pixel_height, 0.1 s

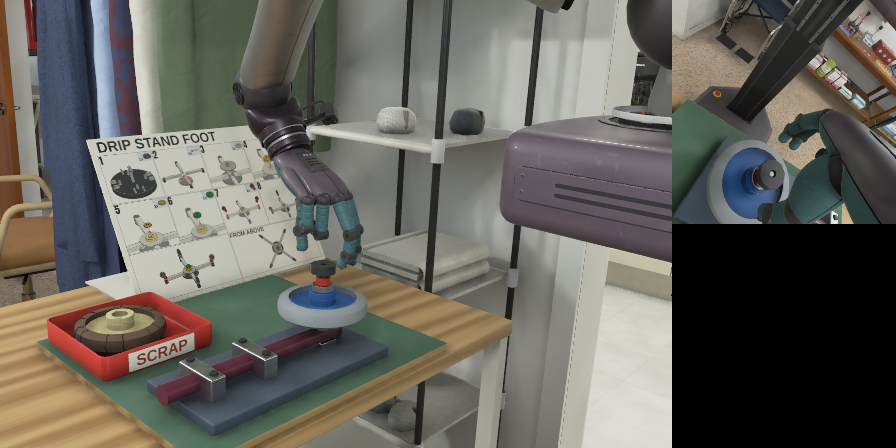R -8 281 893, 0 100 0, 70 0 -71, 71, tips 15 4 124, 24 90 125, 6 90 125, -10 41 65, -22 40 58. Camera 447, 1 26 96, 100 -3 0

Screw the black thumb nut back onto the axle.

R324214214500500500499t500501500i500500500m500500500r500499501l501500501
